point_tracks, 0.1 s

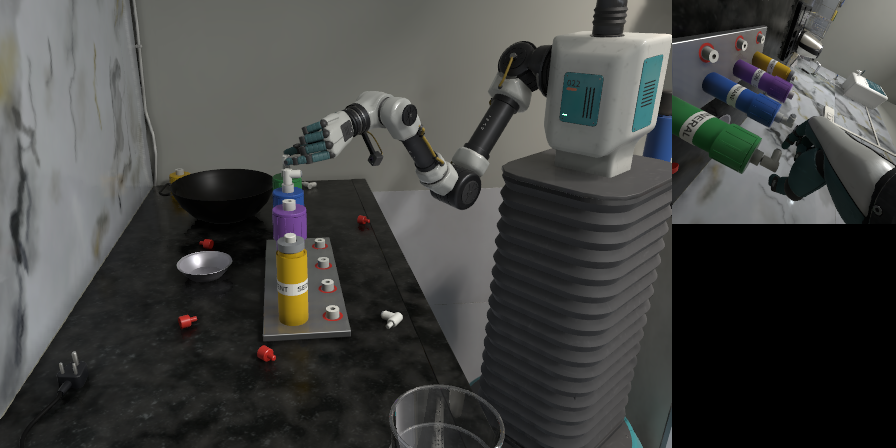R -89 -134 1100, -96 28 2, 10 40 -91, 27, tips 15 18 124, 15 77 126, 7 44 66, -10 42 58, -22 41 52. Base. Camera 503, 0 -93 -37
0: (348.3, 137.9, 1.098)
1: (289.8, 151.8, 1.122)
2: (290.5, 158.7, 1.079)
3: (0.015, 0.018, 0.124)
4: (0.015, 0.077, 0.126)
5: (0.007, 0.044, 0.066)
6: (-0.010, 0.042, 0.058)
7: (-0.022, 0.041, 0.052)
base: (0.000, 0.000, 0.000)

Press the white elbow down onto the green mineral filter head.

0: (348.0, 131.4, 1.098)
1: (289.4, 145.4, 1.122)
2: (290.2, 152.3, 1.077)
3: (0.015, 0.016, 0.124)
4: (0.015, 0.077, 0.125)
5: (0.007, 0.044, 0.072)
6: (-0.010, 0.041, 0.061)
7: (-0.021, 0.040, 0.058)
